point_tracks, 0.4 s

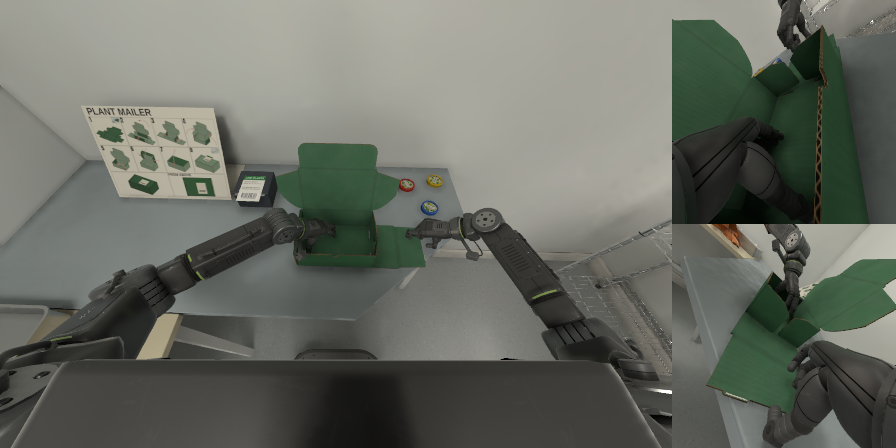R 258 59 709, -20 49 85, -92 -39 1, 31, tips 13 9 91, 13 70 91, 5 36 62, -8 34 56, -18 33 50. L -47 59 715, 2 54 84, -81 50 -30, 81, tips 13 10 103, 18 -89 104, 4 -89 106, -11 -90 102, -23 -88 86. Base. Head 0 56. Camera 638, 0 -56 -83
0: (438.9, 223.3, 0.607)
1: (423.9, 244.8, 0.709)
2: (409.0, 238.5, 0.709)
3: (0.013, 0.009, 0.091)
4: (0.013, 0.070, 0.091)
5: (0.005, 0.036, 0.062)
6: (-0.008, 0.034, 0.056)
7: (-0.018, 0.033, 0.050)
10: (316.8, 221.1, 0.614)
11: (306.8, 250.0, 0.700)
12: (333.0, 233.4, 0.730)
13: (0.013, 0.010, 0.103)
14: (0.018, -0.089, 0.104)
15: (0.004, -0.089, 0.106)
16: (-0.011, -0.090, 0.102)
17: (-0.023, -0.088, 0.086)
base: (0.000, 0.000, 0.000)
head: (0.001, 0.977)

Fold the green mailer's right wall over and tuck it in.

0: (437.5, 224.1, 0.612)
1: (423.0, 245.4, 0.714)
2: (408.0, 239.1, 0.715)
4: (0.012, 0.070, 0.091)
7: (-0.018, 0.033, 0.051)
10: (317.9, 222.1, 0.623)
11: (307.0, 251.1, 0.706)
12: (333.0, 235.0, 0.739)
13: (0.014, 0.006, 0.104)
15: (0.002, -0.094, 0.106)
16: (-0.010, -0.090, 0.102)
17: (-0.023, -0.087, 0.086)
